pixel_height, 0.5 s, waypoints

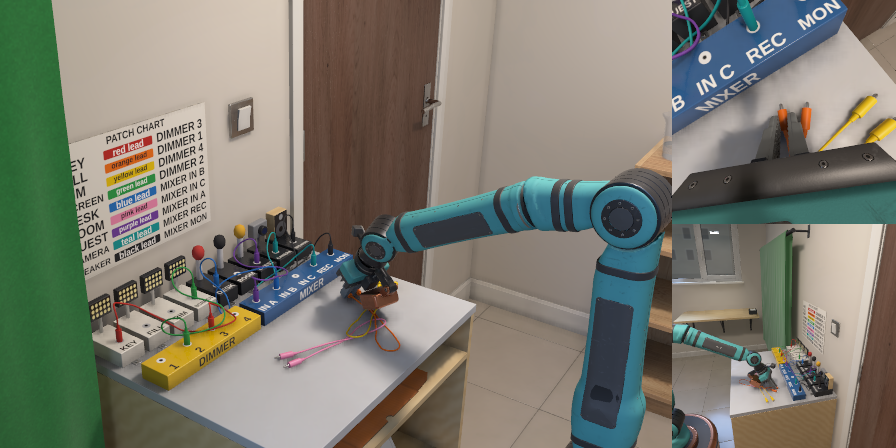R 46 933 1669, -32 84 44, 81 0 59, 12. Camera 949, 1 41 91, 100 -2 0

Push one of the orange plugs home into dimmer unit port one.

R351260103481513488488
